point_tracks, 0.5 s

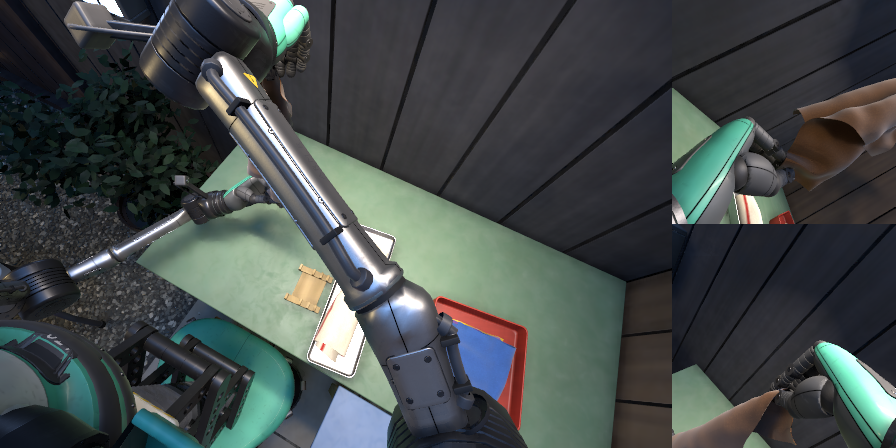R -87 -207 405, 0 8 100, 16 -98 8, 0, tips 16 42 125, 24 50 126, 3 48 126, -12 47 122, -27 49 109. L -135 -60 691, 82 35 -46, -52 79 -33, 0, tips 14 -41 124, 20 -51 126, 4 -48 125, -12 -47 122, -27 -49 109. Base. Camera 1560, 5 -43 -90
0: (241.1, -8.7, 0.285)
1: (267.9, 74.3, 0.404)
2: (270.5, 60.1, 0.406)
3: (0.016, 0.042, 0.125)
4: (0.024, 0.050, 0.126)
5: (0.003, 0.048, 0.126)
6: (-0.012, 0.047, 0.122)
7: (-0.027, 0.049, 0.109)
10: (239.7, 181.2, 0.745)
11: (272.9, 199.8, 0.687)
12: (278.1, 193.1, 0.694)
13: (0.014, -0.041, 0.124)
14: (0.020, -0.051, 0.126)
15: (0.004, -0.048, 0.125)
16: (-0.012, -0.047, 0.122)
17: (-0.027, -0.049, 0.109)
base: (0.000, 0.000, 0.000)

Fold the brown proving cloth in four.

0: (268.8, 21.0, 0.296)
1: (284.5, 93.6, 0.415)
2: (286.8, 79.7, 0.416)
3: (0.017, 0.066, 0.115)
4: (0.020, 0.036, 0.120)
5: (0.005, 0.041, 0.122)
10: (223.1, 159.1, 0.714)
11: (254.9, 187.6, 0.671)
12: (260.4, 180.3, 0.672)
13: (0.018, -0.064, 0.115)
14: (0.020, -0.038, 0.121)
15: (0.005, -0.041, 0.122)
17: (-0.028, -0.050, 0.109)
